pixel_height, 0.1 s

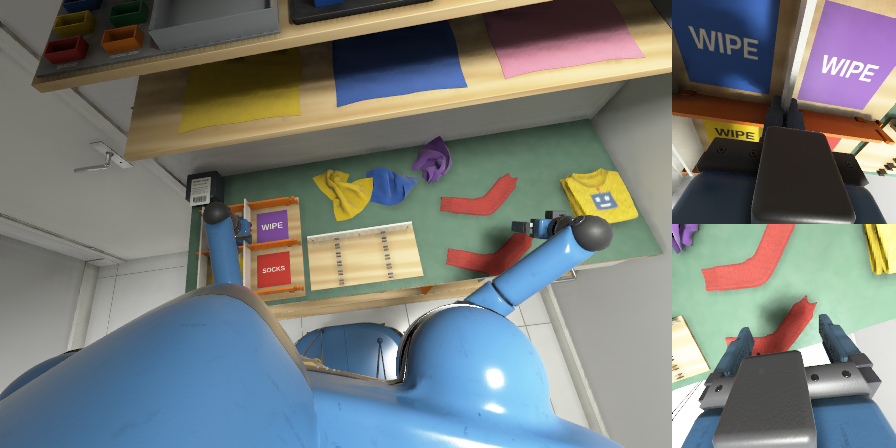R 468 860 323, 3 91 42, 100 0 -7, 94. L -430 994 365, 0 100 0, 99 0 11, 10. Base. Camera 1044, -10 92 38, 99 11 0

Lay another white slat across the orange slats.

R534226184 L246239044500500500490 B500500500
